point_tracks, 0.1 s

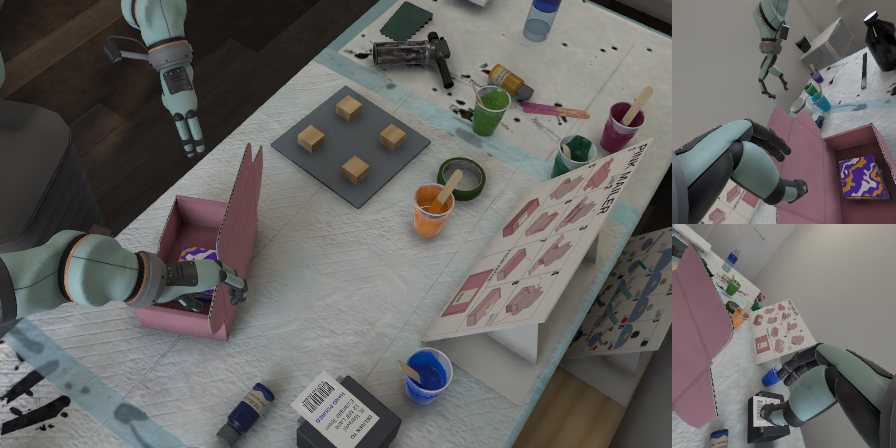R -160 100 902, 15 51 84, 95 -30 1, 36, tips 13 15 105, 18 63 105, 3 63 105. L -228 -126 1056, 4 71 71, -43 -63 65, 36, tips 13 -15 104, 17 -63 105, 4 -63 105. Base. Camera 1089, 5 -57 -82
0: (182.3, 256.2, 0.800)
1: (193.1, 305.8, 0.901)
2: (233.7, 292.8, 0.902)
3: (0.013, 0.015, 0.105)
4: (0.018, 0.063, 0.105)
5: (0.003, 0.063, 0.105)
10: (170.5, 74.2, 0.971)
11: (181.7, 131.4, 1.074)
12: (192.1, 151.3, 1.038)
13: (0.013, -0.015, 0.104)
14: (0.017, -0.063, 0.105)
15: (0.004, -0.063, 0.105)
base: (0.000, 0.000, 0.000)

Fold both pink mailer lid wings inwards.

0: (179.9, 255.3, 0.802)
1: (193.2, 305.6, 0.903)
2: (233.4, 291.3, 0.903)
10: (171.3, 72.4, 0.976)
11: (183.8, 131.0, 1.077)
12: (193.4, 150.1, 1.040)
15: (0.004, -0.064, 0.105)
